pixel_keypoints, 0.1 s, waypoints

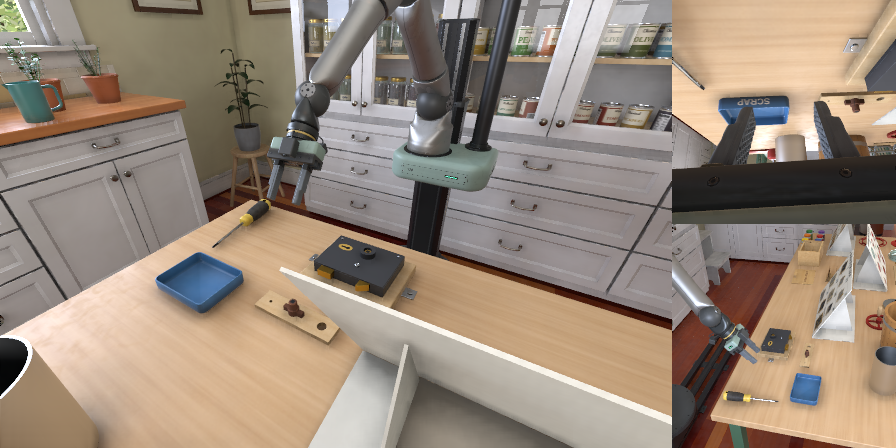R -109 -58 655, -26 96 -10, 90 21 -37, 52. Base. Camera 397, -1 -85 -52

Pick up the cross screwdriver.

R459380527430451517457460519 B500500500
